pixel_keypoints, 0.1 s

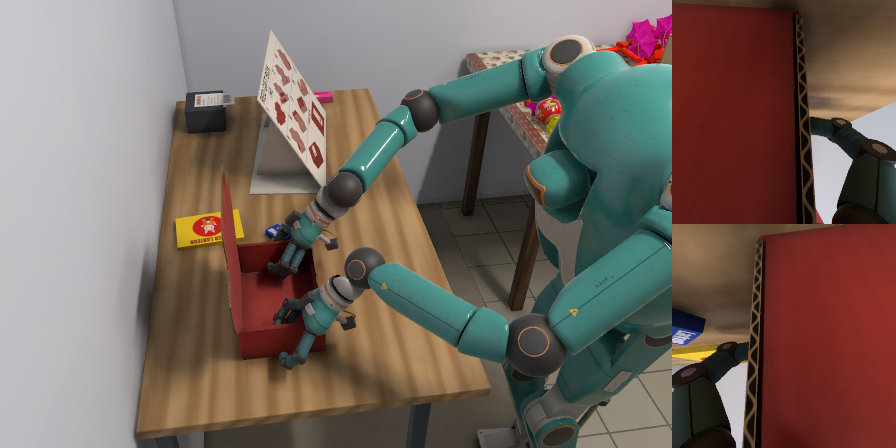R -138 81 1331, -66 63 40, 10 61 -79, 45, tips 0 -32 130, 12 30 131, -12 30 131. L -105 227 1148, -66 65 38, 14 60 -78, 45, tips 0 32 129, 12 -30 131, -12 -31 130. Base. Camera 915, 0 -78 -62

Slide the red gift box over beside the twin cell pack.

R472499497435538495436564499t500500500i500500500m500500500 L486621498445697500443660496t500500500i500500500m500500500 B500500500
